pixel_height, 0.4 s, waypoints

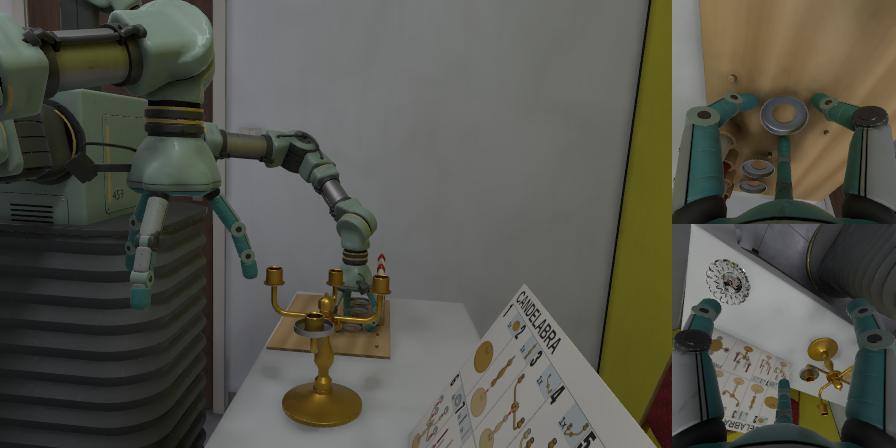R -170 155 536, 0 100 0, 10 0 99, 142, tips 0 -82 147, 71 41 147, -71 41 147. L 56 439 1148, 0 100 0, -75 0 -66, 69, tips 0 43 146, 37 -21 147, -37 -21 146. Base. Camera 464, 1 17 99, 100 -4 0

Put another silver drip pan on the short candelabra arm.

R176272309 L351322025500500500487t500492500i494504500m506503500 B500500500
